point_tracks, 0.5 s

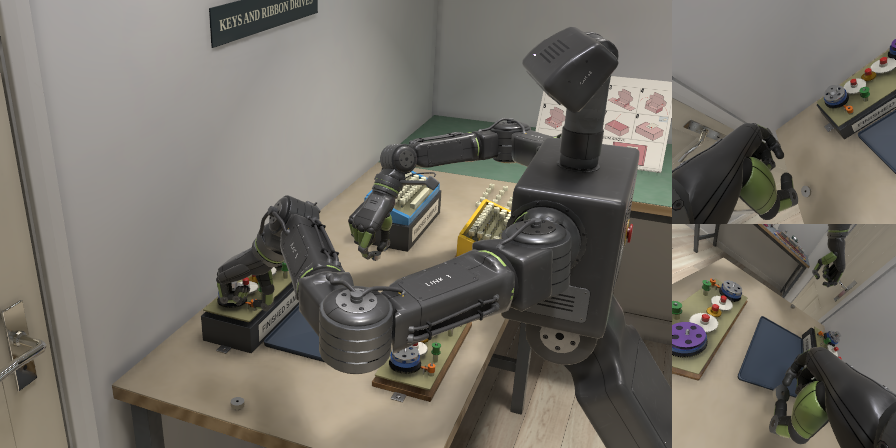R 83 71 1675, -1 91 41, -63 31 -71, 12, tips 17 25 107, 18 60 108, 6 45 63, -10 42 56, -22 41 51. L -156 149 1338, 0 91 42, 92 16 -36, 11, tips 17 -28 106, 18 -66 108, 6 -43 74, -10 -40 66, -21 -39 59. Base. Camera 1687, 0 -91 -41
0: (374.2, 205.2, 1.626)
1: (377.0, 253.0, 1.687)
2: (368.3, 258.1, 1.664)
3: (0.017, 0.025, 0.107)
4: (0.018, 0.060, 0.108)
5: (0.006, 0.045, 0.063)
6: (-0.010, 0.042, 0.056)
7: (-0.022, 0.041, 0.051)
10: (242.6, 246.4, 1.288)
11: (254.2, 309.5, 1.332)
12: (238.5, 305.9, 1.344)
13: (0.017, -0.028, 0.106)
14: (0.018, -0.066, 0.108)
15: (0.006, -0.043, 0.074)
16: (-0.010, -0.040, 0.066)
17: (-0.021, -0.039, 0.059)
base: (0.000, 0.000, 0.000)

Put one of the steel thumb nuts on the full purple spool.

0: (374.9, 204.9, 1.626)
1: (376.0, 253.5, 1.683)
2: (370.7, 256.7, 1.668)
3: (0.017, 0.028, 0.105)
4: (0.019, 0.054, 0.105)
7: (-0.021, 0.041, 0.051)
10: (243.4, 245.9, 1.288)
11: (254.9, 309.0, 1.332)
12: (239.1, 305.4, 1.344)
13: (0.017, -0.027, 0.107)
15: (0.006, -0.044, 0.074)
base: (-0.064, 0.025, 0.001)
